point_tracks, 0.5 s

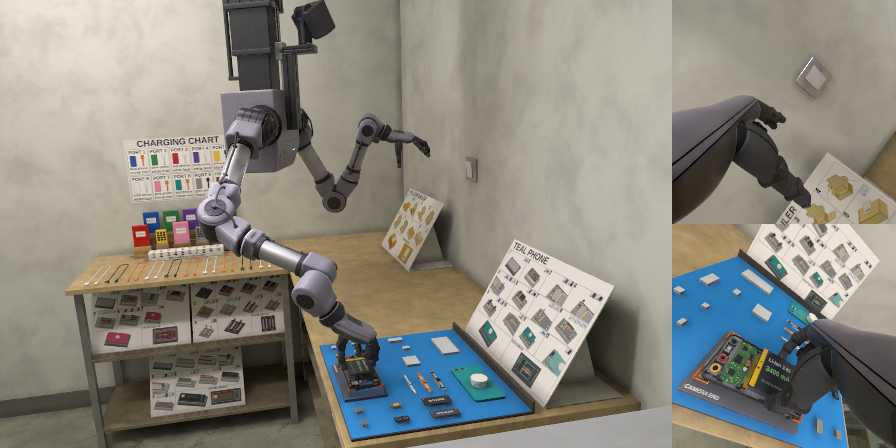R 57 333 1260, 5 97 22, 100 -7 7, 37, tips 15 9 125, 23 78 126, 5 44 68, -11 41 61, -27 38 55. L 298 -249 2043, 43 83 37, -90 35 26, 96, tips 15 12 123, 26 -105 124, 5 -106 125, -16 -106 122, -40 -102 103. Base. Camera 665, -5 -97 -22
0: (357.1, 315.5, 1.234)
1: (347.3, 363.7, 1.258)
2: (371.0, 361.7, 1.262)
3: (0.015, 0.009, 0.125)
4: (0.023, 0.078, 0.126)
5: (0.005, 0.044, 0.068)
6: (-0.011, 0.041, 0.061)
7: (-0.027, 0.038, 0.055)
10: (400.5, 130.7, 1.999)
11: (398.4, 164.1, 2.058)
12: (426.6, 152.6, 2.027)
13: (0.015, 0.012, 0.123)
14: (0.026, -0.105, 0.124)
15: (0.005, -0.106, 0.125)
16: (-0.016, -0.106, 0.122)
17: (-0.040, -0.102, 0.103)
base: (0.000, 0.000, 0.000)

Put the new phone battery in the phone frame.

0: (357.8, 317.9, 1.236)
1: (351.1, 365.7, 1.261)
2: (368.6, 364.2, 1.264)
3: (0.017, 0.013, 0.125)
4: (0.023, 0.075, 0.126)
5: (0.005, 0.044, 0.069)
10: (400.5, 130.7, 1.999)
11: (398.4, 164.1, 2.058)
12: (426.6, 152.6, 2.028)
